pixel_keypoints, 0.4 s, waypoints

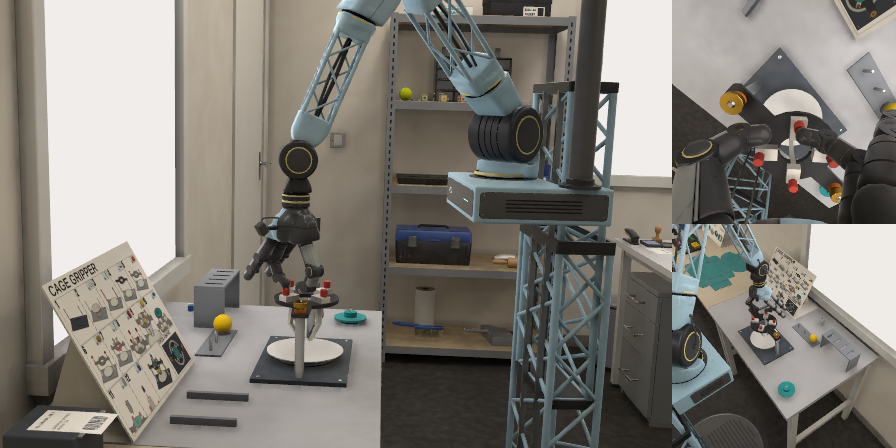R -92 139 1658, -4 99 14, -66 -14 74, 29, tips 0 -28 158, 30 123 159, 0 25 159, -30 124 158. Base. Camera 574, 3 -99 -15

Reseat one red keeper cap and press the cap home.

R458519501464605500448597502t500500500i500502498m500501501r500501499 B500500500
